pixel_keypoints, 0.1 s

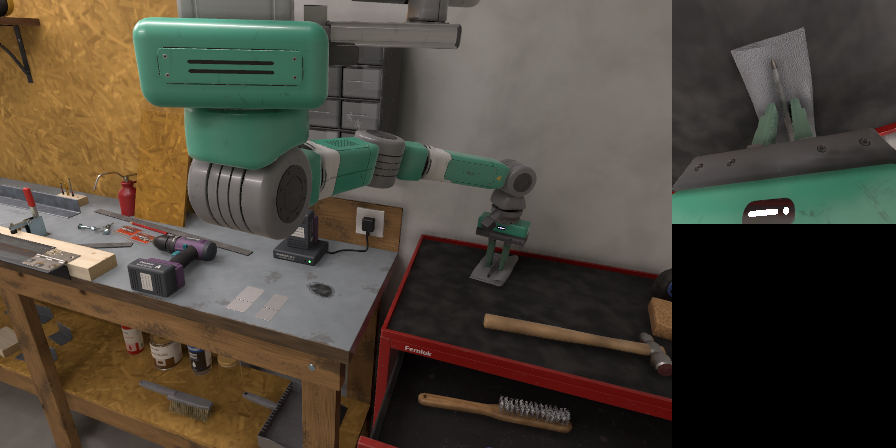R 397 98 1037, -2 91 42, -84 -24 49, 20. Base. Camera 585, 2 -91 -41

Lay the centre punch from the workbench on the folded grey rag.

R666490499 B500500500
